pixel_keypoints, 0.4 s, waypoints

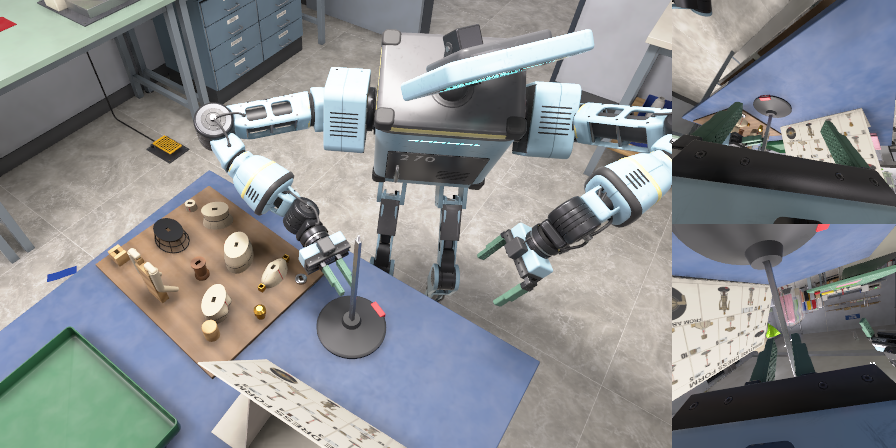R 23 141 1120, 51 76 -39, 85 -40 33, 22. L 335 114 1070, -56 58 59, 9 75 -65, 110. Base. Camera 1092, 0 -65 -76

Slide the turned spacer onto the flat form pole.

R467503518475574516504555524 L698531500 B500500500
